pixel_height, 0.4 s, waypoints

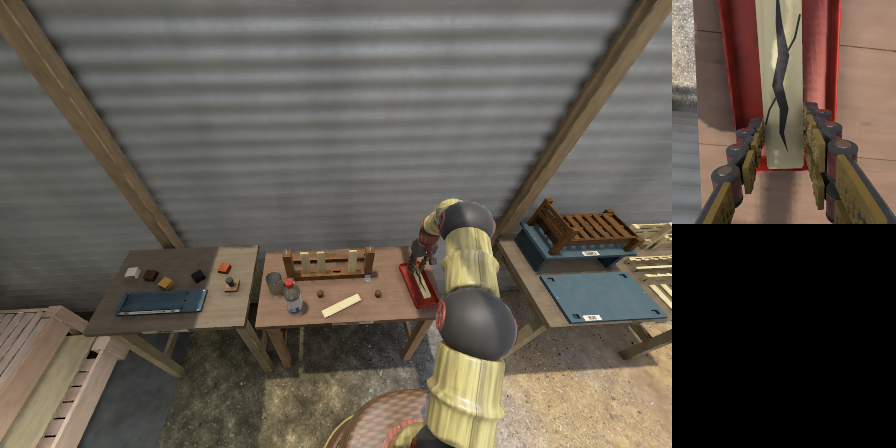R 356 1017 678, 0 100 1, -98 0 -20, 33. Camera 1083, 0 73 68, 100 0 0

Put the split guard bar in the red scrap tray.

R414271033500500500490
